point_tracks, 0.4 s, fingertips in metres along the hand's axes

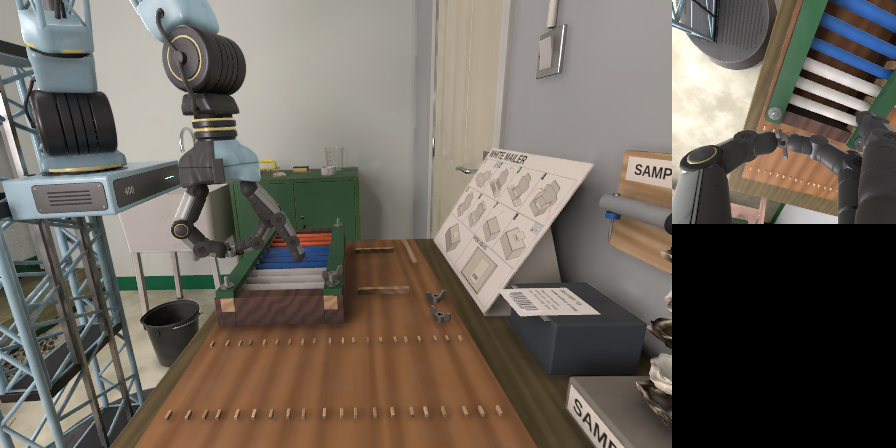R -164 46 552, 5 96 26, 96 -12 24, 11, tips 0 -20 158, 30 101 173, 0 14 160, -30 100 174. Camera 322, -5 -96 -27
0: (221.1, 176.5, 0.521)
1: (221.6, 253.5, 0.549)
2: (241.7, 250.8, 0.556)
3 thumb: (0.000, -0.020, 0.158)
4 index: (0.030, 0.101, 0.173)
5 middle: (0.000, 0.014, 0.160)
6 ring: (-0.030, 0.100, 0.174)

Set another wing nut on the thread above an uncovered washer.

0: (213.0, 183.9, 0.533)
1: (216.9, 258.3, 0.562)
2: (229.8, 256.6, 0.567)
3 thumb: (0.000, -0.016, 0.156)
4 index: (0.030, 0.100, 0.173)
5 middle: (0.000, 0.010, 0.157)
